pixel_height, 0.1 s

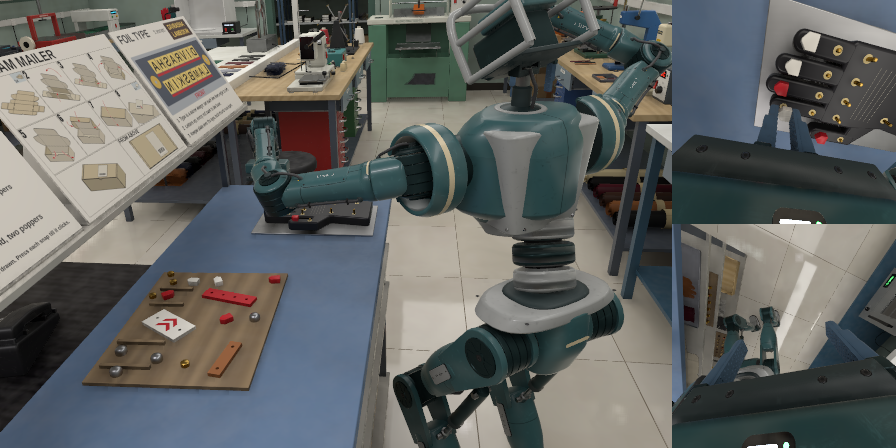R 510 324 1477, 0 100 0, 90 0 44, 110. L -205 581 1381, 0 100 -1, 99 0 -14, 17. Base. Camera 646, -2 43 90, 100 5 0

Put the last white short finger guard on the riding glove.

L270204062500500500492 B500500500
